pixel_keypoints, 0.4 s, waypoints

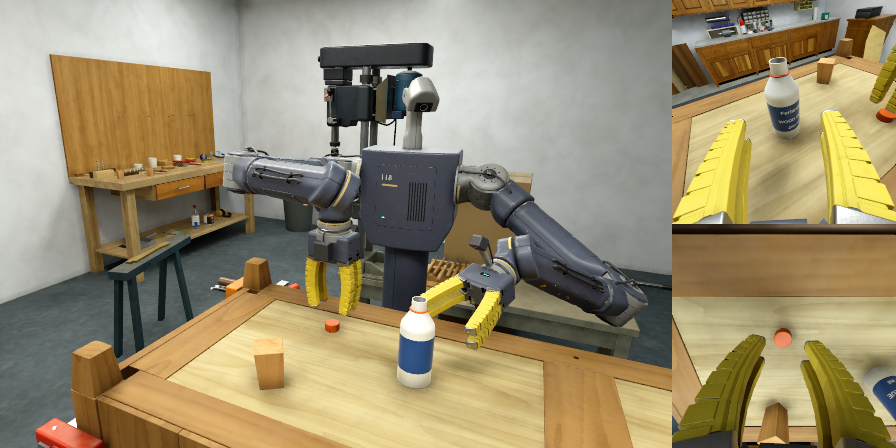R -6 163 861, -1 96 27, 86 15 -49, 49. L 185 174 737, -76 44 -48, -62 -22 76, 88. Camera 1502, 2 -96 -27

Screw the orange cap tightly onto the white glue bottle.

R497563512483639510509651514 L629615469565653464612692469
